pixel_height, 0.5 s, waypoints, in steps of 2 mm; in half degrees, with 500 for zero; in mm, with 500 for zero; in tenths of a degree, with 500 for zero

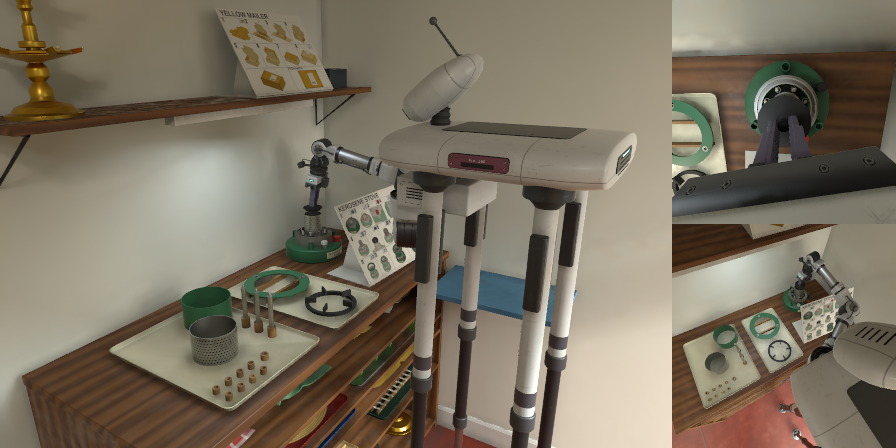R -99 539 1910, -18 98 8, 37 0 93, 15. Base. Camera 1613, -1 31 95, 100 2 0

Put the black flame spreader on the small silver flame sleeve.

R312207527502500502485 B500500500
